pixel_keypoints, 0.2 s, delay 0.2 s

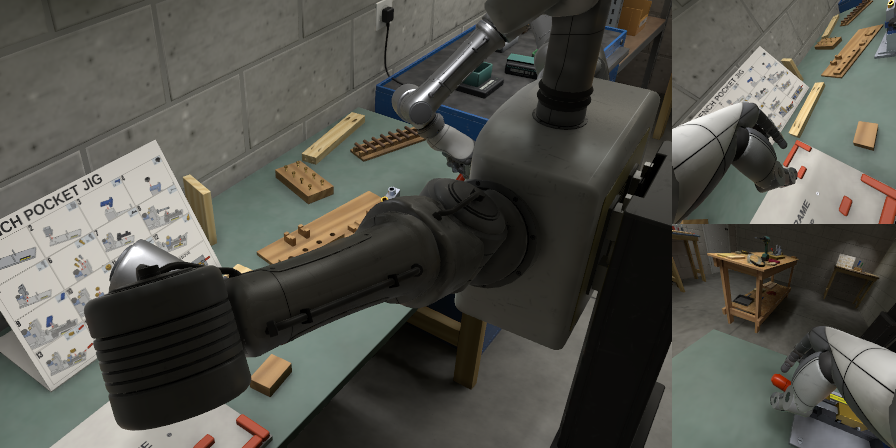R 309 -127 1668, 23 57 79, 80 35 -49, 21, tips 14 24 134, 16 77 136, 7 47 78, -11 44 71. L -249 167 1043, 0 81 59, 37 55 -75, 20, tips 14 -26 134, 17 -76 135, 7 -47 80, -11 -43 71. Base. Camera 1806, 0 -81 -59

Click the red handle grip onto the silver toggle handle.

R622358489620406488633412490t500501500i500500500m499500502r500500500 L321573500336677502331654498t501499500i500501500m500500500r500500500 B500500500
